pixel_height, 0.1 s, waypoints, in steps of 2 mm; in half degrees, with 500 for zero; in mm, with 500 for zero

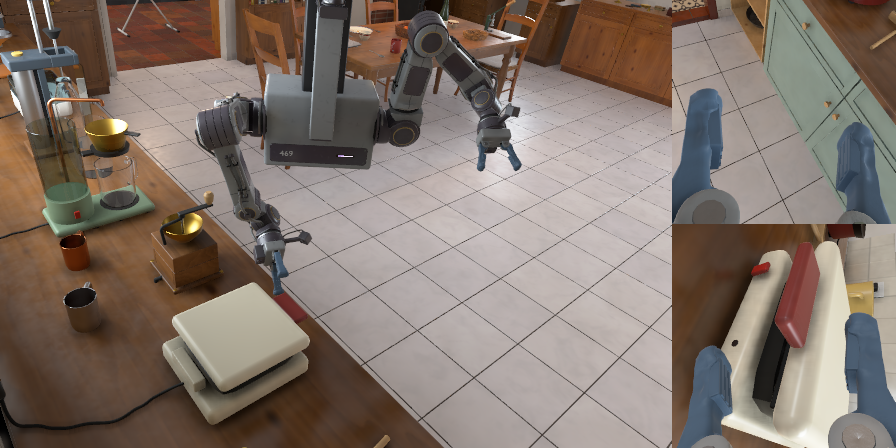R -60 781 888, 30 36 -88, 13 -93 -34, 71. L 436 529 1068, 9 50 -86, -100 7 -6, 72. Camera 1791, 5 56 82, 100 -9 0

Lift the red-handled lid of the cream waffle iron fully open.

R285299499476500491458 L498164631500500500500
